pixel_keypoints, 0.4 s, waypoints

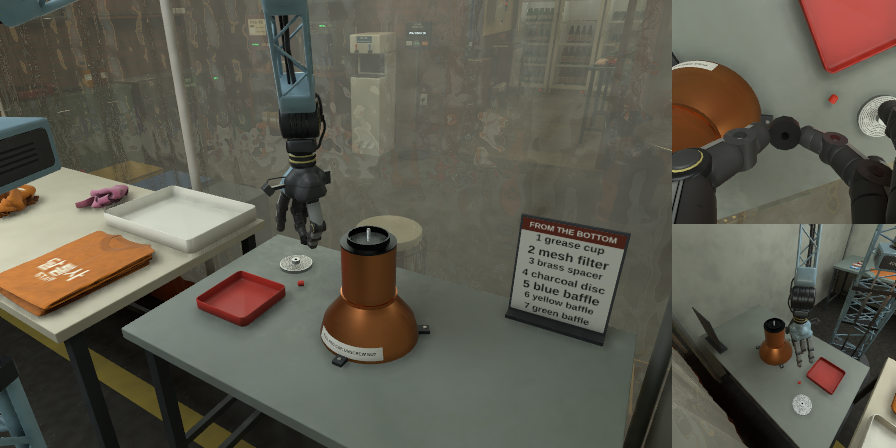R -67 27 1122, 3 91 42, -48 -35 80, 24, tips 0 -24 175, 30 94 176, 0 23 177, -30 95 176. Camera 693, -3 -91 -42

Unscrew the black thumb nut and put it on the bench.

R468489532470561535472552527t500526489i500500500m500462481r500500500
